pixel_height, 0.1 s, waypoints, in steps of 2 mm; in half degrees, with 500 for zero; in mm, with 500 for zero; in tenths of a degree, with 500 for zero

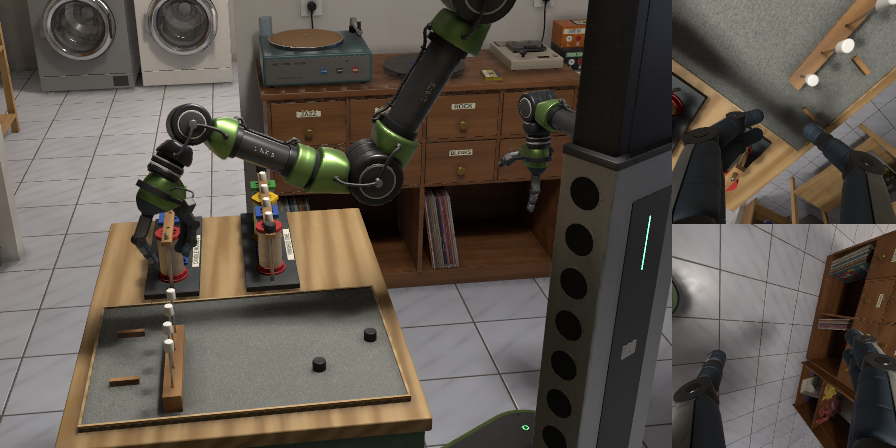R 463 897 2071, -20 86 47, -34 -51 79, 126, tips 0 -75 146, 12 74 147, -12 74 147. L -311 723 1377, 0 100 0, -72 0 -69, 44, tips 0 30 145, 12 -30 146, -12 -30 146. Base. Camera 1717, -1 44 90, 100 1 0

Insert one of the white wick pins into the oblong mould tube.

R517183410500500500500i500500500m500500500 L168263497499490500492t500494499i500505499m500505499 B500500500
